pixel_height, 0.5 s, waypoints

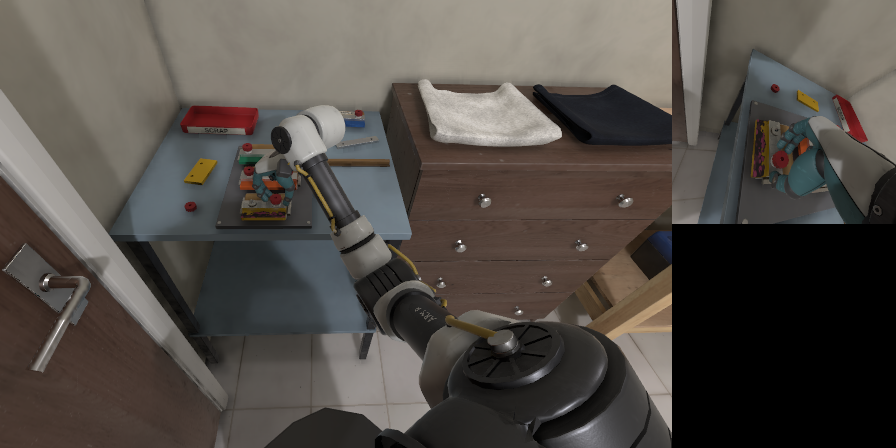R -117 499 539, 1 100 0, -92 1 39, 35, tips 16 22 124, 24 72 125, 6 71 125, -10 41 62, -21 40 56. Base. Head -39 44. Camera 556, 3 73 68, 100 -4 0

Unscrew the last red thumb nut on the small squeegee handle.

R275197057501624500501t500500500i500500500m500500501r500500503l500500503 B500500500 E505502
